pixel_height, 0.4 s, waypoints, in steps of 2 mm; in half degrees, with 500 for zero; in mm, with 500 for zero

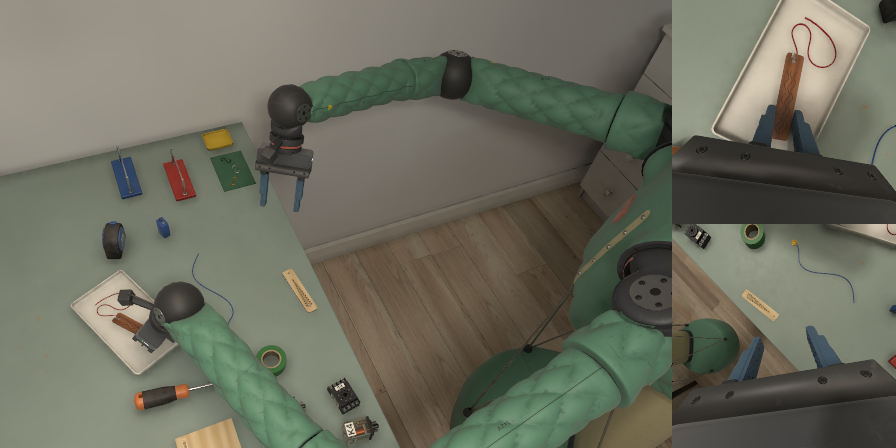R -38 1014 864, -6 91 -42, -99 1 15, 60. L -291 1169 628, -42 88 21, 45 0 90, 24. Camera 1988, 6 78 62, 100 -8 0

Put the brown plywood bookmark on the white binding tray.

R279201487500500500500 L149331410500500500512
